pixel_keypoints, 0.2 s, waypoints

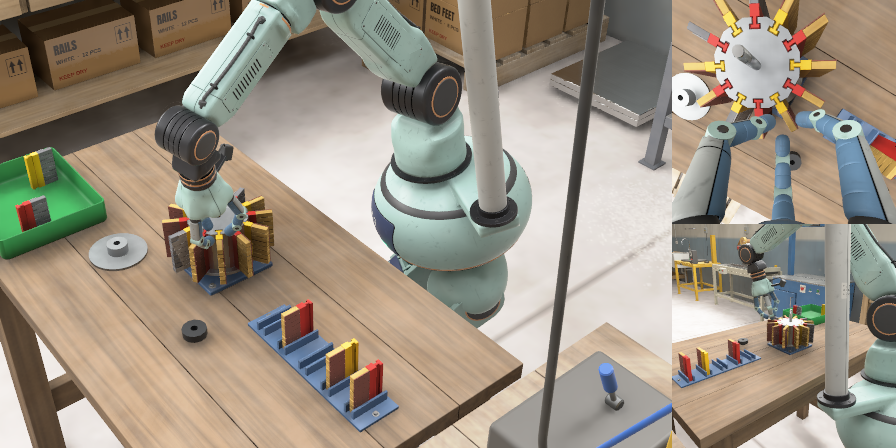R -212 14 1620, 6 59 80, 62 61 -49, 25, tips 0 -20 145, 22 12 146, -15 7 145. Base. Camera 1120, 0 -80 -60

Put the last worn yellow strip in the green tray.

R356422491365474493378502490t500499501i497500500m497504501 B500500500
